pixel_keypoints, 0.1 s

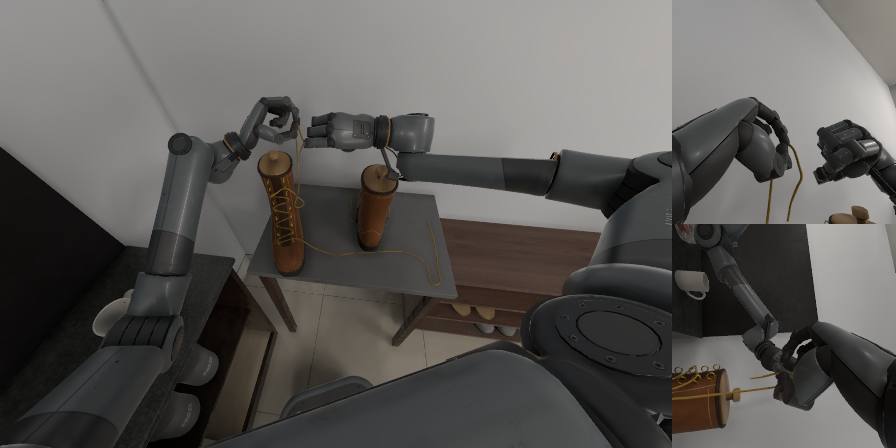R -53 -184 503, -80 -12 59, -60 12 -79, 4, tips 18 32 108, 25 60 109, 6 44 75, -13 40 67. L -81 -232 505, 96 -3 27, -5 96 28, 0, tips 17 -39 107, 24 -50 109, 6 -45 65, -13 -42 58. Base. Camera 629, 0 -65 -76

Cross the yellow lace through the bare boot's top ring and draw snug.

R521368500478378495473375505t500500500i500500500m500500500r500500500 Lt501497499i500503498m500500500r500501501 B500500500
